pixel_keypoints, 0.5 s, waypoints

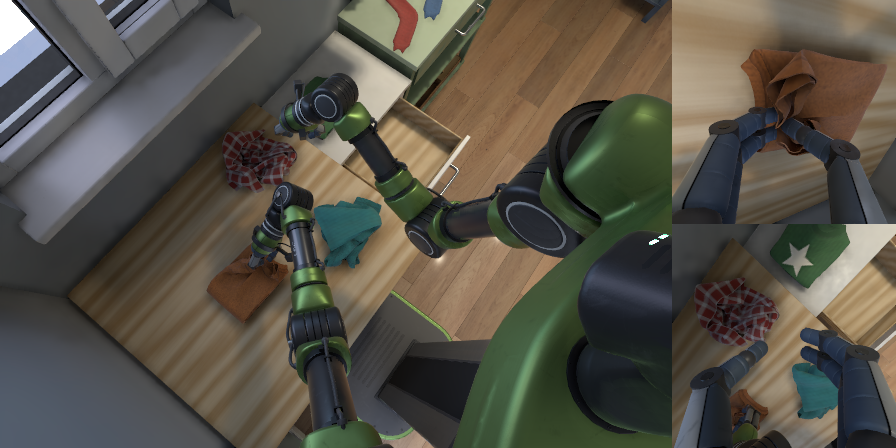R -89 -229 1031, -8 4 100, 99 -15 8, 35, tips 0 -27 146, 12 26 146, -12 26 147. L -200 99 1125, -26 51 82, -58 60 -55, 0, tips 0 6 141, 12 -8 144, -12 -8 144. Base. Camera 1918, 3 -28 -96

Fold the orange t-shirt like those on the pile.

R463340500455364500474359500t500499500i500500500m500500500 L433521503425554503432543507t500514503i500488502m500488502 B501500500
